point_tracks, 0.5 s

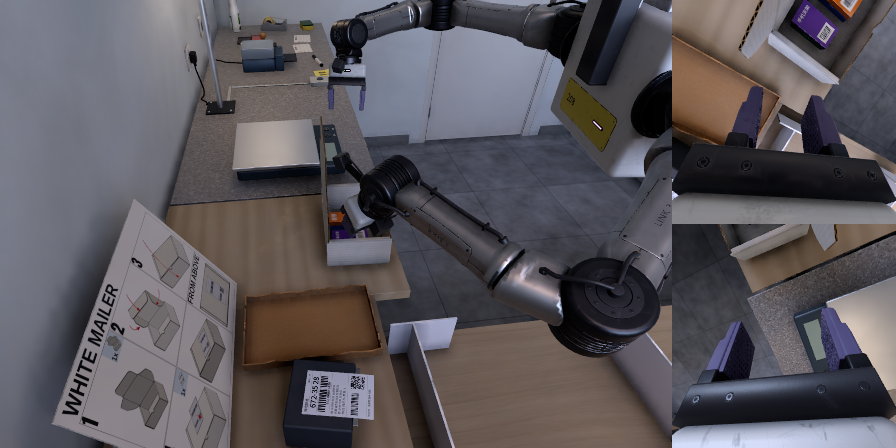R 28 -318 1131, -3 95 32, -100 -5 6, 70. L 49 -3 830, -22 35 91, 88 -34 34, 41. Camera 741, 0 -76 -65
0: (347.2, 55.9, 1.093)
1: (362.2, 104.7, 1.129)
2: (328.7, 103.5, 1.134)
10: (378.7, 196.7, 0.721)
11: (373.0, 216.5, 0.841)
12: (346.2, 227.1, 0.820)

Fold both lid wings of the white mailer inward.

0: (318.4, 71.6, 1.032)
1: (330.7, 120.3, 1.090)
2: (309.0, 120.9, 1.087)
10: (338.6, 218.8, 0.685)
11: (349.1, 225.0, 0.806)
12: (318.9, 226.8, 0.802)
